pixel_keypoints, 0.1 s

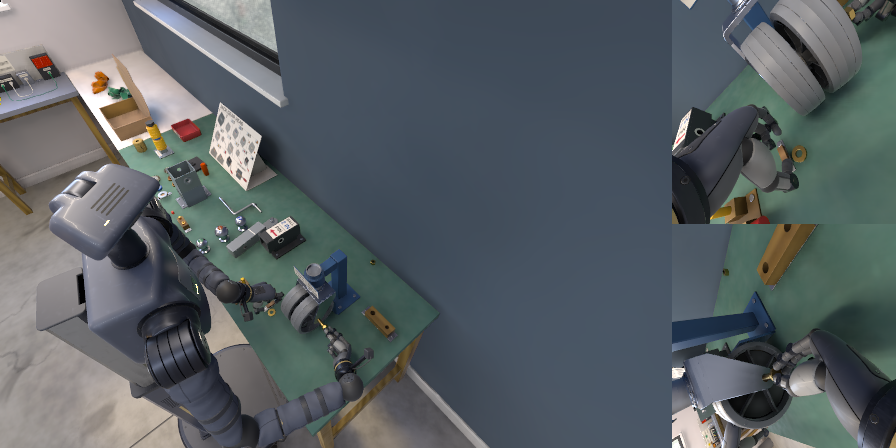R -26 367 1134, -64 -57 51, 46 25 85, 2, tips 15 38 125, 24 55 126, 6 55 125, -10 40 66, -22 39 59. L -245 307 1234, 2 65 76, -83 43 -36, 24, tips 16 -20 106, 16 -74 107, 6 -43 74, -10 -40 66, -22 -39 60. Base. Camera 1178, -2 -65 -76

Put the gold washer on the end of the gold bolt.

R513695506487655502491655510t500500500i500499499m500500500r500500499l500500500 L428597500427627498440616502t500500500i500500500m500500500r500500500l500500500
